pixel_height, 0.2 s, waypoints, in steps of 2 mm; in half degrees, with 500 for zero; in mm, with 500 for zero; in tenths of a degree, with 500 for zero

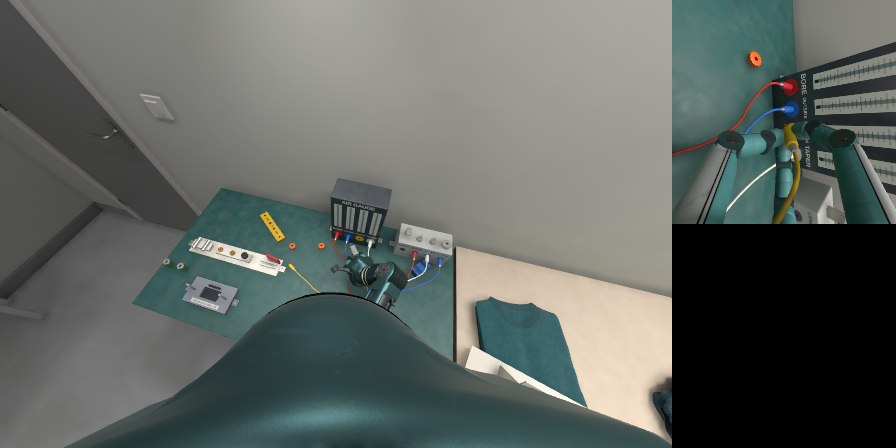R 63 745 367, -17 55 82, 67 -54 50, 4, tips 0 -7 147, 16 9 151, -5 3 148. Base. Camera 1651, 0 83 55, 100 0 0

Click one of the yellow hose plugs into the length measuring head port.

R366252454506517500503t499515491i477483483m519489484
